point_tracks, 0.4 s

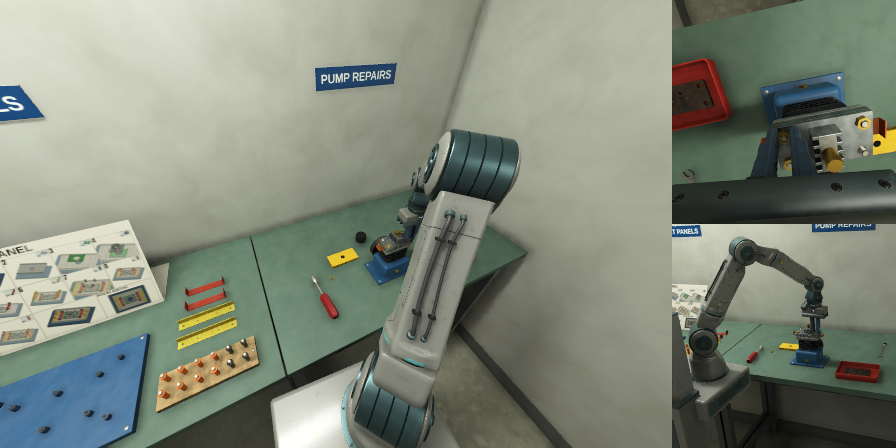R 261 44 794, 0 76 65, -94 21 -25, 12. Base. Head -20 41. Camera 727, 0 -76 -66
0: (416.8, 208.3, 0.716)
1: (412.5, 234.4, 0.798)
2: (404.7, 236.5, 0.790)
base: (0.000, 0.000, 0.000)
head: (-0.354, 0.715)

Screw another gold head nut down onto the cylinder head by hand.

0: (416.6, 208.1, 0.717)
1: (411.4, 236.4, 0.791)
2: (406.1, 234.1, 0.800)
